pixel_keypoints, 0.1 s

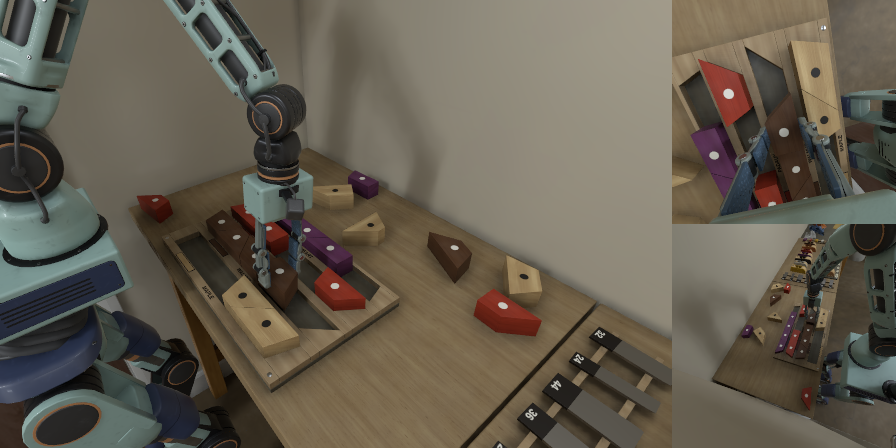R -100 80 697, -7 85 52, -78 29 -56, 49. Base. Camera 537, -3 -82 -57

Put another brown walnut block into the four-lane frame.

R442479504457556500428574507 B500500500
